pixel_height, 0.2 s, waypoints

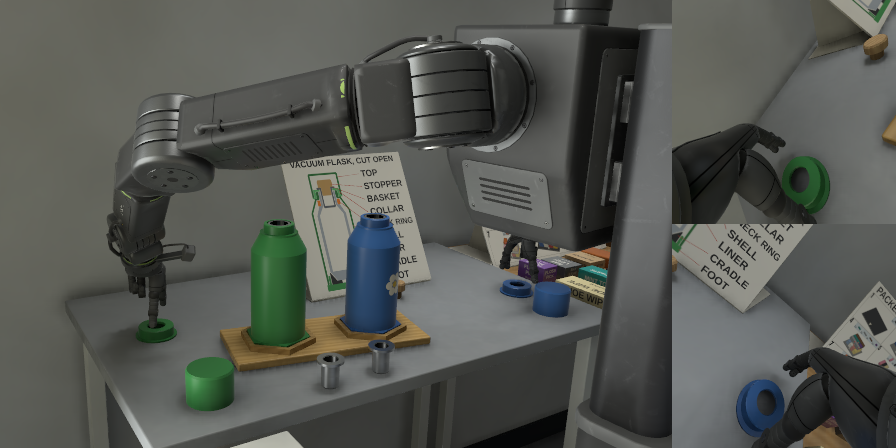R 402 454 1361, 0 100 0, -40 0 92, 81, tips 12 -10 103, 20 88 105, 5 88 105, -9 34 56, -18 33 50. L -298 455 1094, 0 100 -1, 15 -1 -99, 81, tips 13 9 103, 20 -87 105, 5 -88 105, -8 -34 55, -18 -33 50. Base. Camera 501, 1 26 97, 100 -3 0

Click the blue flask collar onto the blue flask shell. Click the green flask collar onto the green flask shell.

R518272044t499500500i500501500r500500500l500500500 L155311043500500500500t501500500i500499500r500500500l500500500
